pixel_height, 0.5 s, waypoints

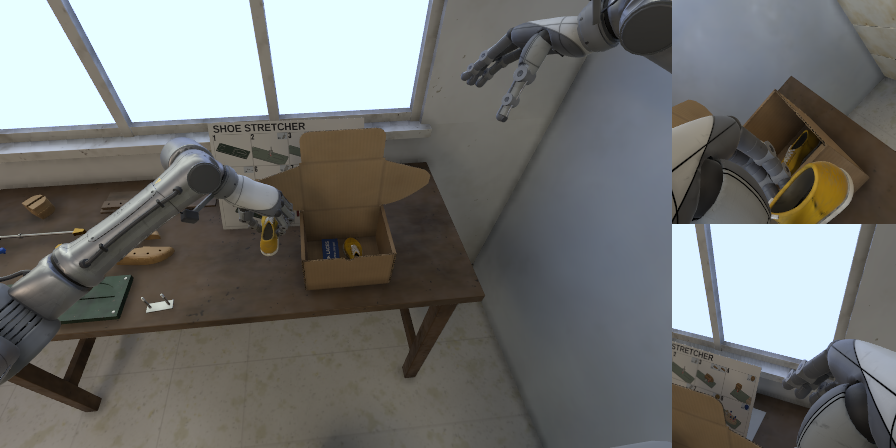R 249 273 529, -50 87 -6, -11 0 99, 104, tips 9 -10 133, 25 112 135, 6 113 135, -11 113 131. L -150 568 482, 0 98 18, -100 0 -1, 28, tips 15 -28 134, 24 -72 135, 6 -74 135, -11 -74 131. Base. Head -7 49. Camera 755, 0 75 66, 100 0 0

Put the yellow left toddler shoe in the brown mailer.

R484091482t500500500i500500500m500500500r500500500 L320222187501490500485t499480494i500509497m500507498r500503499 B500500500
